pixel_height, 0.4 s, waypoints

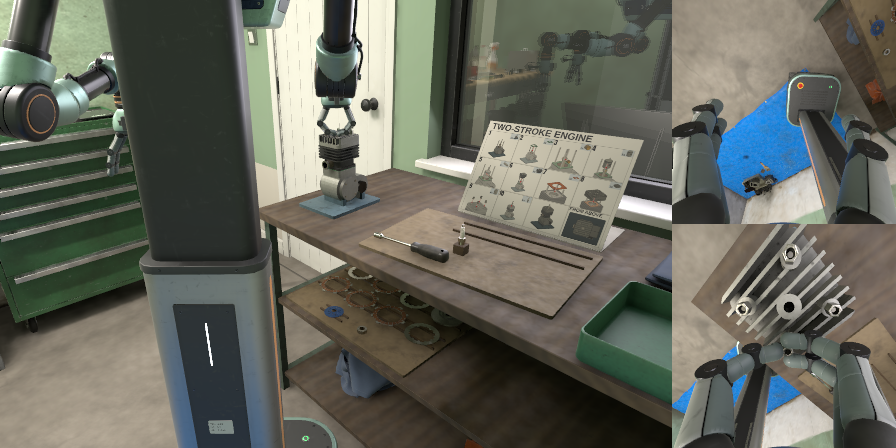R -4 300 1380, 0 100 1, 100 0 4, 0, tips 0 -9 130, 12 5 130, -12 7 131. L -483 301 1070, 0 100 0, 100 0 -2, 126, tips 0 75 145, 12 -74 147, -12 -74 147. Base. Camera 540, -1 40 92, 100 2 0

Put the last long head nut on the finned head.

R337135240499608501500t500502499i500499500m500499499 L141167239500500500500 B500500500
